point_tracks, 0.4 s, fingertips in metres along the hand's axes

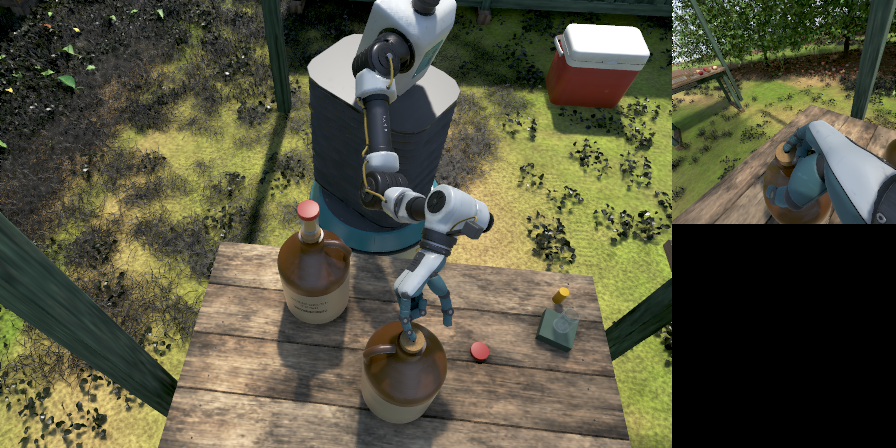R 170 188 834, 29 94 16, -93 32 -20, 37, tips 15 11 124, 15 82 125, 6 43 74, -10 41 63, -22 40 58. Base. Camera 1125, -1 -57 -82
0: (411.2, 264.8, 0.814)
1: (441.9, 320.3, 0.839)
2: (414.4, 331.5, 0.828)
3 thumb: (0.015, 0.011, 0.124)
4 index: (0.015, 0.082, 0.125)
5 middle: (0.006, 0.043, 0.074)
6 ring: (-0.010, 0.041, 0.063)
7 little: (-0.022, 0.040, 0.058)
base: (0.000, 0.000, 0.000)

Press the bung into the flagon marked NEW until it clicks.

0: (410.3, 270.6, 0.833)
1: (440.4, 324.8, 0.858)
2: (413.6, 335.7, 0.847)
4 index: (0.015, 0.083, 0.125)
5 middle: (0.006, 0.044, 0.073)
6 ring: (-0.010, 0.041, 0.065)
7 little: (-0.022, 0.040, 0.059)
